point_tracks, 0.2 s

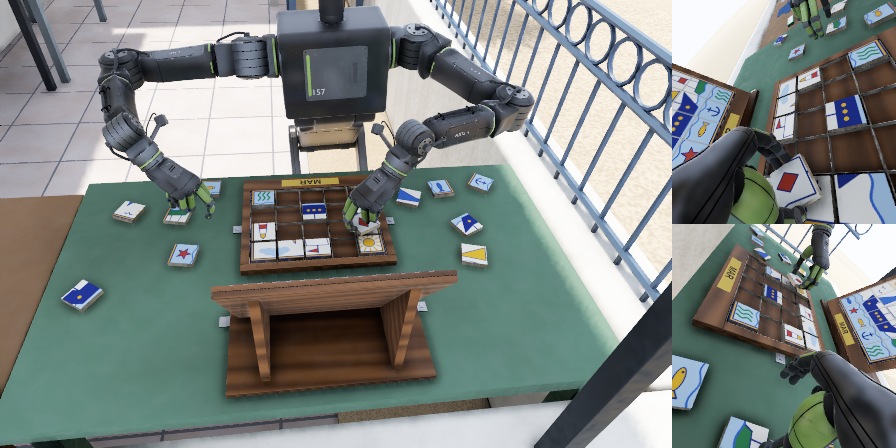R -340 -38 1101, -2 72 70, 96 21 -19, 78, tips 15 0 124, 24 94 126, 6 94 125, -10 41 66, -21 39 59. L 64 -10 1081, -3 71 70, 83 -37 41, 51, tips 15 -12 124, 24 -78 125, 7 -78 125, -10 -43 56, -22 -42 51. Base. Camera 793, 3 -72 -70
0: (179.4, 165.7, 1.017)
1: (171.5, 202.4, 1.110)
2: (209.2, 211.0, 1.092)
3: (0.015, 0.000, 0.124)
4: (0.024, 0.094, 0.126)
5: (0.006, 0.094, 0.125)
6: (-0.010, 0.041, 0.066)
7: (-0.021, 0.039, 0.059)
10: (366.8, 178.4, 0.997)
11: (375.1, 213.2, 1.096)
12: (350.2, 224.7, 1.067)
13: (0.015, -0.012, 0.124)
14: (0.024, -0.078, 0.125)
15: (0.007, -0.078, 0.125)
16: (-0.010, -0.043, 0.056)
17: (-0.022, -0.042, 0.051)
base: (0.000, 0.000, 0.000)

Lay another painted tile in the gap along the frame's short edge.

0: (168.5, 166.4, 1.031)
1: (159.9, 204.1, 1.120)
2: (199.4, 209.5, 1.110)
4: (0.024, 0.093, 0.125)
5: (0.006, 0.093, 0.125)
7: (-0.022, 0.040, 0.059)
10: (339.9, 179.3, 0.999)
11: (349.3, 217.2, 1.090)
12: (326.3, 222.2, 1.076)
13: (0.015, -0.028, 0.122)
14: (0.024, -0.071, 0.124)
15: (0.006, -0.069, 0.123)
16: (-0.011, -0.042, 0.056)
17: (-0.021, -0.041, 0.051)
